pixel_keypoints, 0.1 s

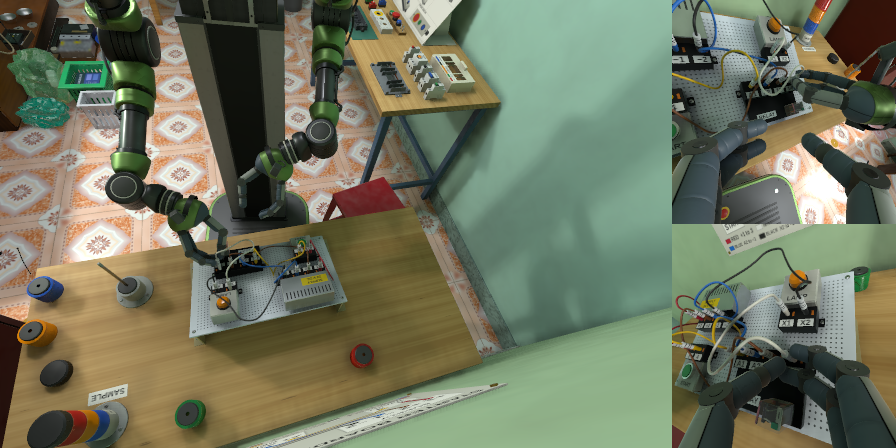R -280 76 736, 54 83 13, -81 55 -18, 0, tips 0 -7 142, 12 14 147, -12 1 143. L -201 -42 770, -48 86 16, -87 -44 -23, 35, tips 0 27 145, 12 -26 146, -12 -25 147. Base. Camera 801, 13 -50 -86

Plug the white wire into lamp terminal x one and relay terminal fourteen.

R338456474377515477362529472t500488503i500508500m500517504 L439403491406460490429477492t500502500i500498500m500498500 B500500500
